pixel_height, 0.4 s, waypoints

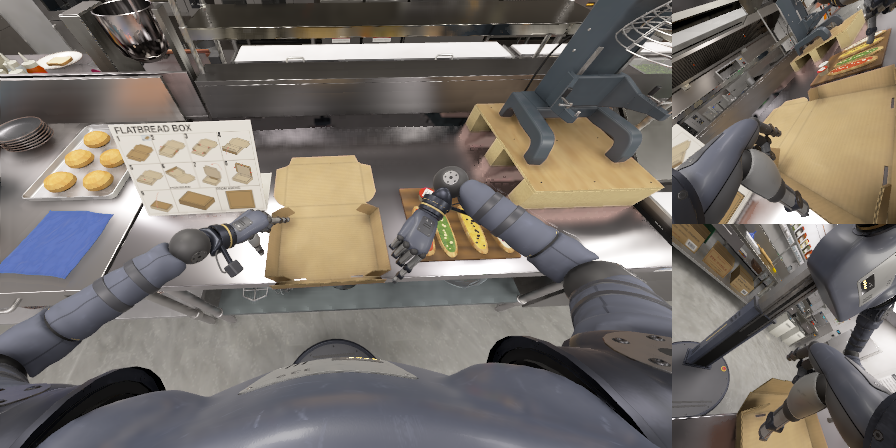R 162 535 234, -38 91 -16, -37 -31 -88, 72, tips 16 -12 123, 15 106 124, 6 44 74, -10 40 66, -21 39 59. L -177 567 329, 25 94 23, -59 33 -74, 72, tips 15 12 123, 16 -106 124, 6 -44 74, -10 -40 66, -21 -39 60. Base. Head -4 57. Camera 676, 0 84 55, 100 0 0

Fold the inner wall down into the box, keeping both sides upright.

R400260140501497500501t500500500i500500500m501500500r500500500l499500500 L268235112502498497499t500500500i500501500m500500501r500500501l501500500 B500500500
